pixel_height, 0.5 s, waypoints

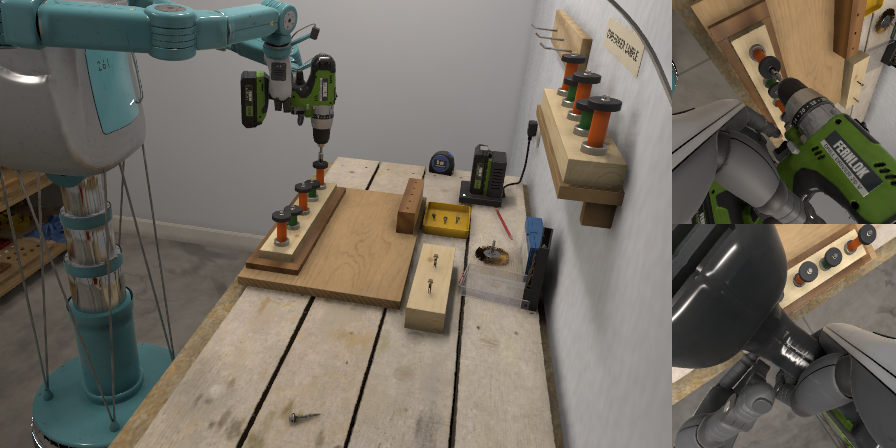R -116 382 1457, -3 68 73, -2 73 -68, 0, tips 21 57 110, 21 45 88, 5 37 79. L -76 365 1439, 11 -26 -96, -3 -97 26, 72, tips 15 12 123, 15 -106 124, 6 -43 74. Base. Camera 648, 1 44 90, 100 -3 0

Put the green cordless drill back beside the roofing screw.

R283079319498508498500t508529474i499490490m500498490 L298070331500508500501t500500500i500500500m501500500 B500500500
